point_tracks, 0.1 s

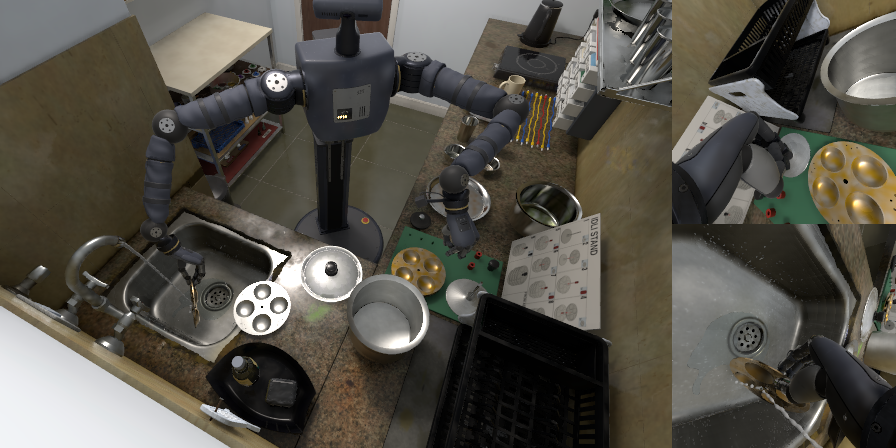R -490 193 1134, -8 96 25, 83 -7 56, 0, tips 15 41 124, 22 52 124, 5 51 125, -12 49 121, -27 53 108. L 325 83 962, -1 59 81, -35 -76 55, 0, tips 21 -44 80, 17 -47 124, 6 -44 75, -10 -40 66, -22 -39 60. Base. Camera 1028, 1 -59 -81
0: (189.5, 246.6, 1.103)
1: (187.3, 280.6, 1.128)
2: (193.6, 279.6, 1.139)
3: (0.015, 0.041, 0.124)
4: (0.022, 0.052, 0.124)
5: (0.005, 0.051, 0.125)
6: (-0.012, 0.049, 0.121)
7: (-0.027, 0.053, 0.108)
10: (461.2, 227.7, 0.864)
11: (446.3, 248.9, 0.967)
12: (450.0, 254.6, 0.956)
13: (0.021, -0.044, 0.080)
14: (0.017, -0.047, 0.124)
15: (0.006, -0.044, 0.075)
16: (-0.010, -0.040, 0.066)
17: (-0.022, -0.039, 0.060)
base: (0.000, 0.000, 0.000)

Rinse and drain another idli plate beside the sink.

0: (190.0, 246.5, 1.103)
1: (187.7, 280.4, 1.128)
2: (194.1, 279.8, 1.137)
3: (0.015, 0.080, 0.100)
4: (0.019, 0.031, 0.113)
5: (0.005, 0.041, 0.119)
6: (-0.011, 0.045, 0.119)
7: (-0.027, 0.054, 0.109)
10: (461.2, 227.5, 0.865)
11: (446.4, 248.7, 0.967)
12: (450.1, 254.3, 0.956)
14: (0.017, -0.047, 0.125)
15: (0.006, -0.044, 0.074)
